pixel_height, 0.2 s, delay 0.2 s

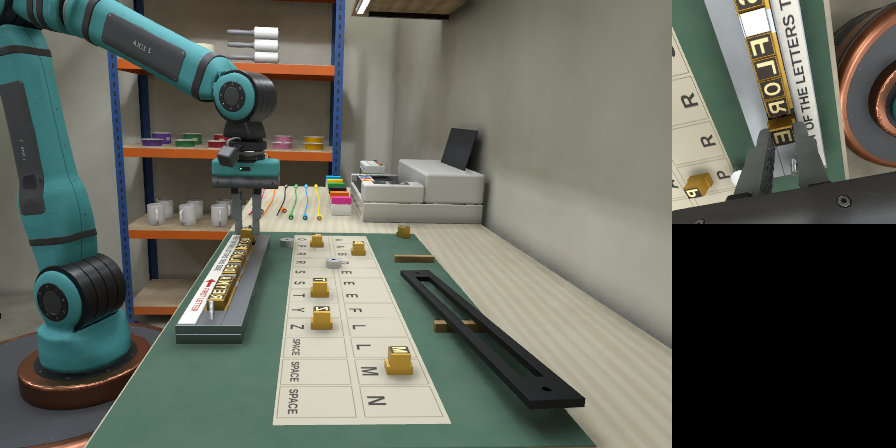R -151 203 846, 0 100 0, -100 0 -5, 19. Camera 263, 1 22 98, 100 -3 0

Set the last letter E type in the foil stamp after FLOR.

R246232051500500500481
